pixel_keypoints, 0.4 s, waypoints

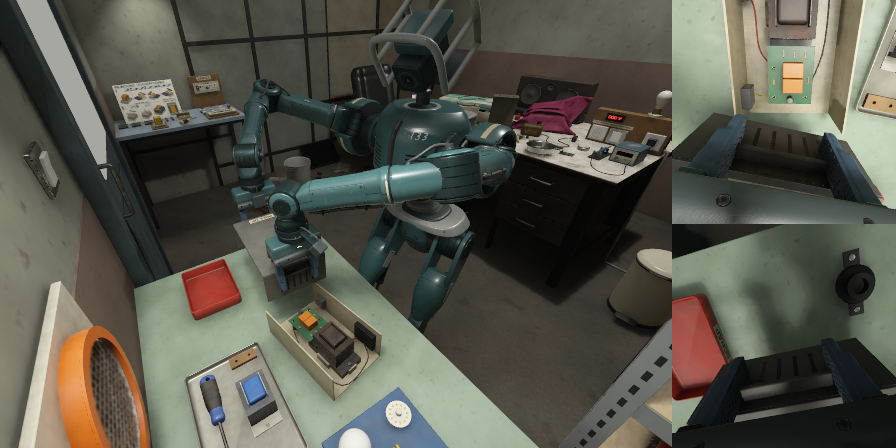R -223 -1 910, 3 84 55, 86 -30 41, 69. L -86 124 716, 4 83 56, -86 31 -41, 69. Base. Camera 662, -3 -83 -56

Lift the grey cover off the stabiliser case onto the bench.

R411429598406484600429475584 L433494611425559610453546592 B500500500
